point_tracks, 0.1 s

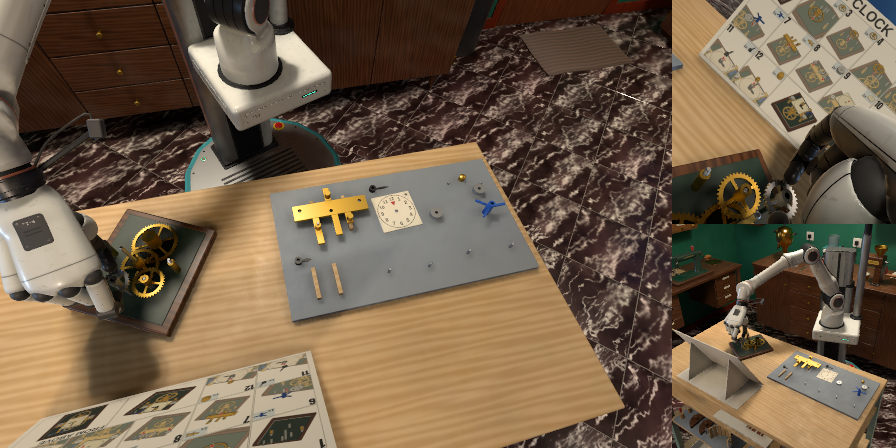R -359 99 597, -3 51 86, 44 78 -45, 20, tips 24 38 155, 24 94 157, 9 64 89, -14 61 80, -32 60 72. Base. Camera 661, 5 -49 -87
0: (70.5, 250.9, 0.494)
1: (112.0, 273.7, 0.606)
2: (116.2, 294.5, 0.588)
3: (0.024, 0.038, 0.155)
4: (0.024, 0.094, 0.157)
5: (0.009, 0.064, 0.089)
6: (-0.014, 0.061, 0.080)
7: (-0.032, 0.060, 0.072)
base: (0.000, 0.000, 0.000)

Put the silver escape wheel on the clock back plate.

0: (72.3, 252.3, 0.497)
1: (114.1, 278.7, 0.606)
2: (116.7, 291.3, 0.595)
3: (0.024, 0.044, 0.153)
4: (0.025, 0.087, 0.154)
6: (-0.014, 0.060, 0.080)
7: (-0.031, 0.060, 0.072)
